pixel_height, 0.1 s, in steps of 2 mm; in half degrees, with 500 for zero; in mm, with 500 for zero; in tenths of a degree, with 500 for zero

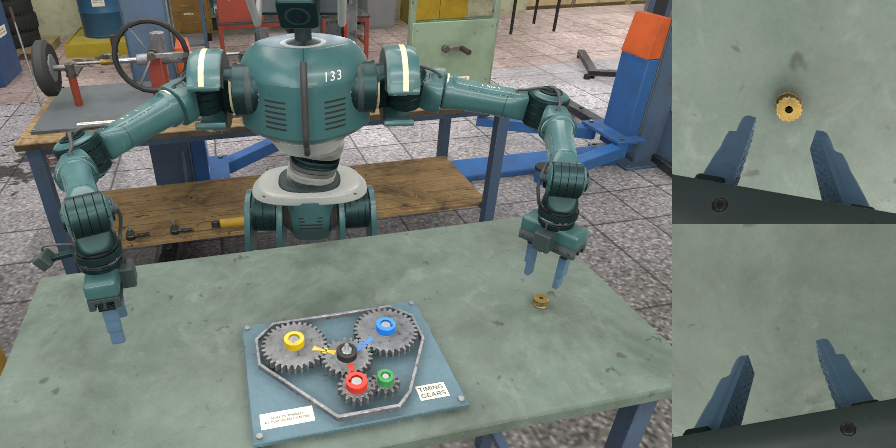R -368 610 691, 0 100 -1, -27 1 96, 56. L 400 647 863, 0 100 1, 67 0 -74, 50. Base. Camera 1572, -1 52 85, 100 1 0

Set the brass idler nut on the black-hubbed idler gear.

R118322481 L544275461501500499500 B500500500
